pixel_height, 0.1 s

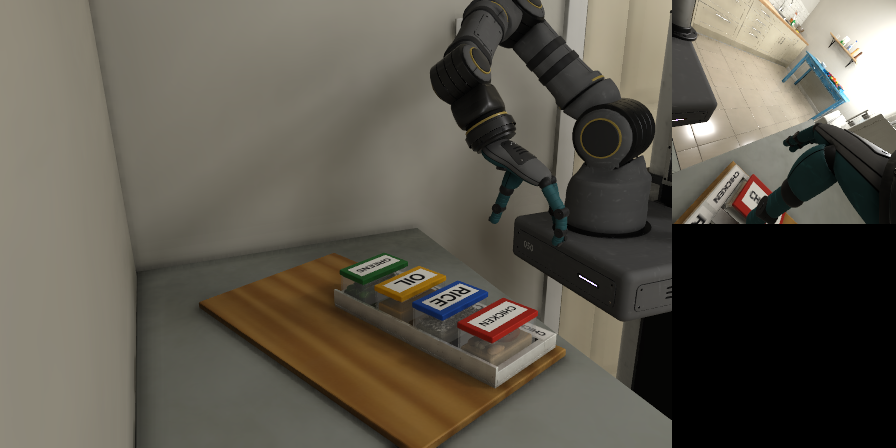R 237 280 739, 0 100 1, 64 1 -77, 81, tips 13 -11 103, 18 88 105, 3 89 105. Base. Camera 467, -2 34 94, 100 5 0

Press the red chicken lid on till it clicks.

R527224187500500499500t500501500i500501500m500500500 B500500500
